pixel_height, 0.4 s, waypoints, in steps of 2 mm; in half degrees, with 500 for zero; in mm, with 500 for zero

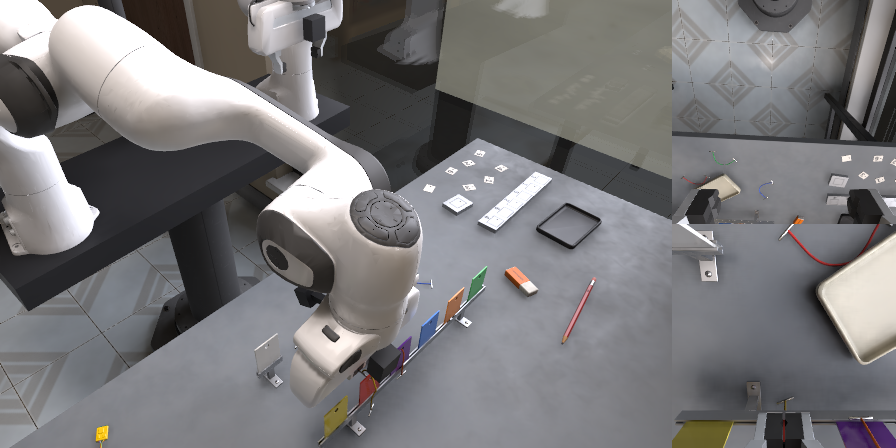R 23 582 393, -8 99 9, 70 0 71, 1. L -68 364 896, 0 100 0, 66 0 75, 80. Camera 1458, 0 65 76, 100 0 0

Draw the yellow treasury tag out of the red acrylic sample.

R355366438500500500499 L298057547
